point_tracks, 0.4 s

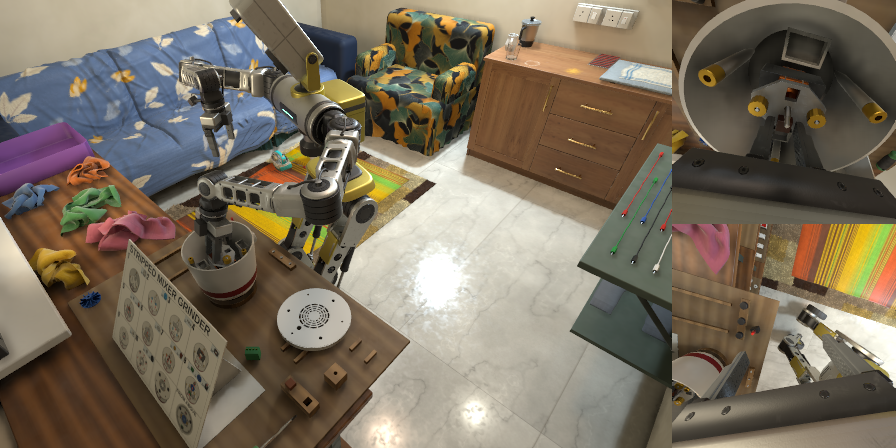R -366 -260 1271, 3 75 67, 24 -65 72, 102. L -333 80 1056, -17 84 51, 66 49 -58, 27. Base. Camera 927, -3 -75 -67
0: (213.8, 108.4, 1.191)
1: (213.9, 152.8, 1.227)
2: (230.8, 134.0, 1.314)
10: (212.6, 214.8, 0.994)
11: (216.3, 257.2, 1.042)
12: (208.0, 248.1, 1.069)
base: (0.000, 0.000, 0.000)

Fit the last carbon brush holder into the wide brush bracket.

10: (212.2, 209.0, 0.945)
11: (216.8, 254.0, 0.993)
12: (207.5, 243.9, 1.021)
